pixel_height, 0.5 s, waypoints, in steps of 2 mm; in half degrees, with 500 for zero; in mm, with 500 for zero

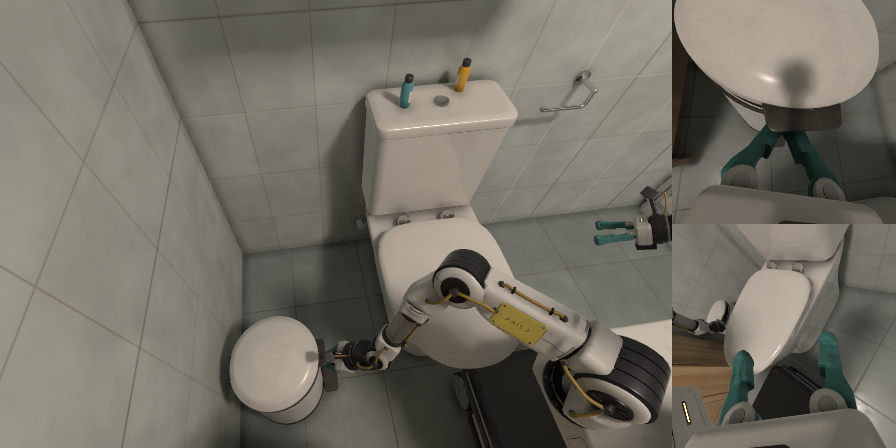R 648 704 466, -75 59 30, 57 35 74, 72. L -32 996 237, -71 70 8, 11 0 99, 0. Camera 1357, 0 82 57, 100 0 0

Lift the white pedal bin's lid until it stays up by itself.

R600232326500500500500 L310350234500498505501
